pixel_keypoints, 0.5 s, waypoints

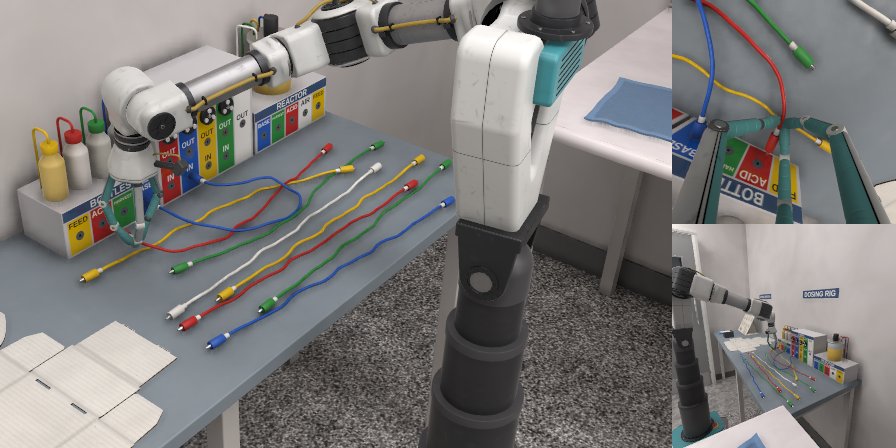R -358 27 1700, -11 79 60, -61 42 -67, 3, tips 0 -13 199, 3 2 200, -6 4 198. Base. Camera 1795, 3 -83 -55

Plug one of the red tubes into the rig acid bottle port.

R295442505299520504292527506t500505499i493495497m503497498
